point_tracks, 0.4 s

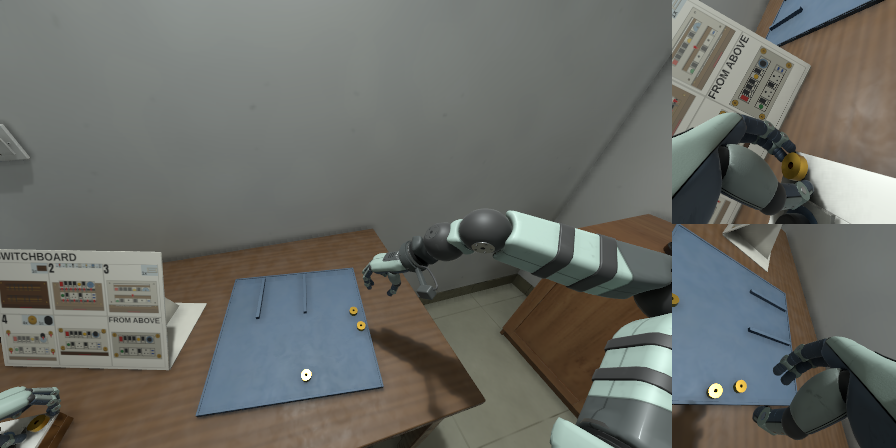R 106 154 539, 0 82 58, -87 -29 40, 35, tips 13 15 104, 20 63 105, 5 63 105, -9 34 56. L -581 385 433, 0 81 58, -38 54 -75, 31, tips 13 -17 104, 20 -61 105, 6 -61 105, -9 -34 55. Base. Camera 1410, 0 -81 -59
0: (385.7, 249.7, 0.470)
1: (390.2, 291.6, 0.528)
2: (368.4, 282.4, 0.550)
3: (0.013, 0.015, 0.104)
4: (0.020, 0.063, 0.105)
5: (0.005, 0.063, 0.105)
6: (-0.009, 0.034, 0.056)
10: (-23.0, 400.2, 0.364)
11: (15.6, 438.8, 0.414)
12: (52.4, 406.8, 0.453)
13: (0.013, -0.017, 0.104)
14: (0.020, -0.061, 0.105)
15: (0.006, -0.061, 0.105)
16: (-0.009, -0.034, 0.055)
base: (0.000, 0.000, 0.000)

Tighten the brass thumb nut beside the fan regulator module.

0: (386.2, 250.0, 0.467)
1: (390.6, 292.0, 0.526)
2: (368.6, 282.7, 0.548)
4: (0.020, 0.063, 0.106)
5: (0.005, 0.063, 0.106)
6: (-0.009, 0.034, 0.055)
10: (-21.5, 399.3, 0.364)
11: (30.5, 436.6, 0.416)
12: (41.3, 407.0, 0.452)
